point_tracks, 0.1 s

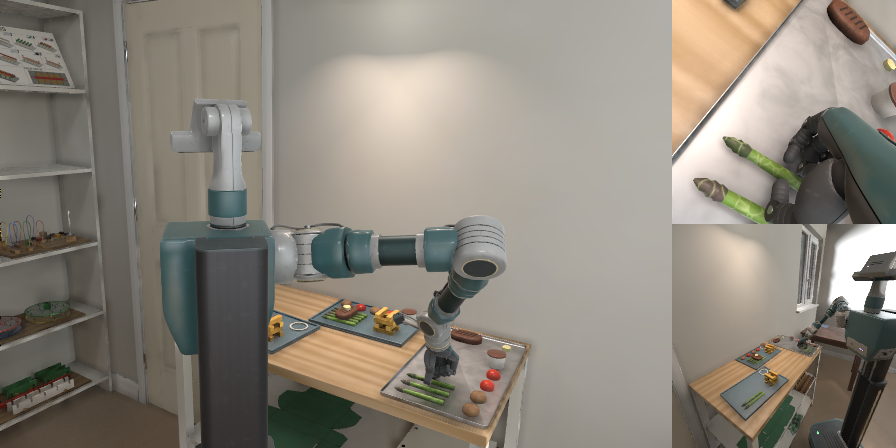R 251 420 1309, -14 99 7, 49 1 87, 8, tips 17 30 106, 18 63 107, 6 43 74, -10 40 66, -21 39 59. Base. Camera 691, 3 -98 -22
0: (437.6, 338.4, 1.300)
1: (428.6, 384.2, 1.296)
2: (432.2, 381.3, 1.321)
3: (0.017, 0.030, 0.106)
4: (0.018, 0.063, 0.107)
5: (0.006, 0.043, 0.074)
6: (-0.010, 0.040, 0.066)
7: (-0.021, 0.039, 0.059)
base: (0.000, 0.000, 0.000)

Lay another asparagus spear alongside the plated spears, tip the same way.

0: (437.5, 338.4, 1.300)
1: (428.6, 384.3, 1.296)
2: (432.1, 381.4, 1.321)
4: (0.017, 0.064, 0.108)
6: (-0.010, 0.041, 0.066)
